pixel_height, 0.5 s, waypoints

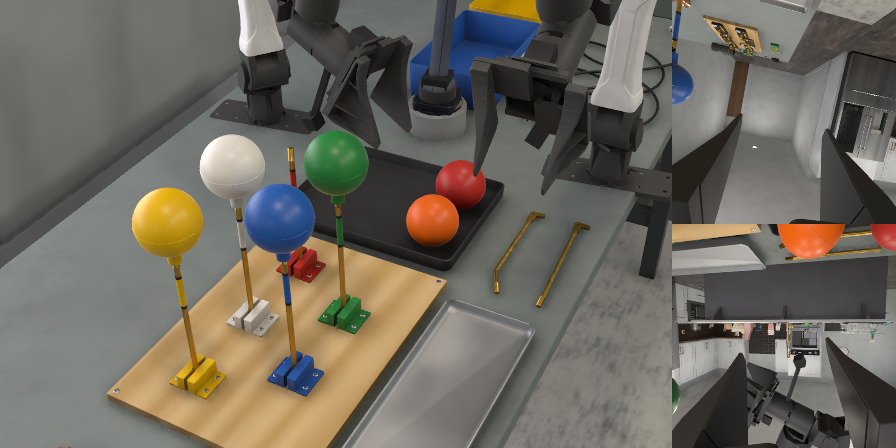R 42 658 1075, 69 41 -60, 58 18 79, 75. L 166 573 837, -46 40 -79, 87 1 -50, 75. Camera 842, -3 60 80, 100 4 0

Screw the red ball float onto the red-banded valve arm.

R444145115511462524500 L511174269500500500499
